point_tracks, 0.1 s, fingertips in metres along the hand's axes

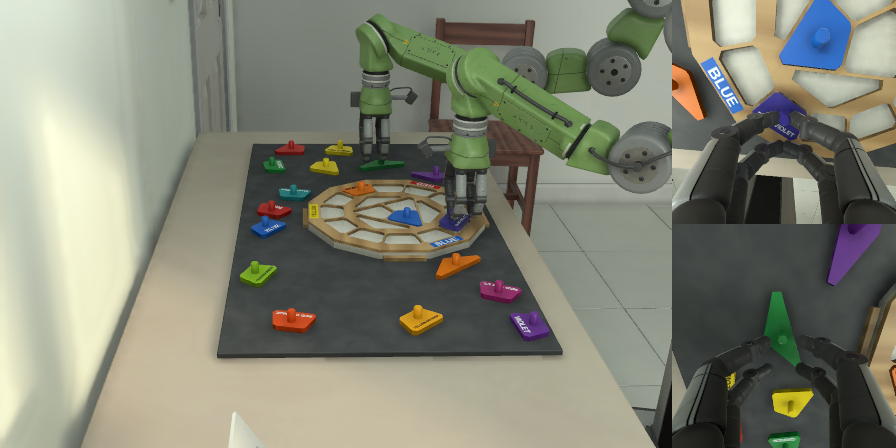R 82 -160 1761, -1 91 42, 9 42 -91, 27, tips 18 -21 146, 18 21 146, -18 21 147, -18 -21 146. L 231 -24 1457, -1 91 41, -12 -41 90, 7, tips 18 11 145, 18 -11 145, -18 -5 144, -18 5 143. Base. Camera 632, 2 -91 -42
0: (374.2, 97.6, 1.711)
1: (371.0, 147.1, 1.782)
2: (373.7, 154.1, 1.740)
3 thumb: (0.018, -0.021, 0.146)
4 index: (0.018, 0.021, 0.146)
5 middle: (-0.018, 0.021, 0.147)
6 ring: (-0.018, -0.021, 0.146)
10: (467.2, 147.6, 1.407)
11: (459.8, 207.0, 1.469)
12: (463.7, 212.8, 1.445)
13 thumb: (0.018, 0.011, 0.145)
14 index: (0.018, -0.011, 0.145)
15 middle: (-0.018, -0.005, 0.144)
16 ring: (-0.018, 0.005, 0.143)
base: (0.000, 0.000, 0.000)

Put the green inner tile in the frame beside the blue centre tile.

0: (374.1, 102.2, 1.716)
1: (370.8, 151.3, 1.787)
2: (373.5, 158.5, 1.745)
5 middle: (-0.018, 0.022, 0.147)
10: (467.1, 151.1, 1.410)
11: (460.2, 211.1, 1.469)
12: (463.1, 215.5, 1.451)
13 thumb: (0.018, -0.008, 0.135)
14 index: (0.018, 0.017, 0.130)
15 middle: (-0.018, 0.017, 0.130)
16 ring: (-0.018, -0.016, 0.131)
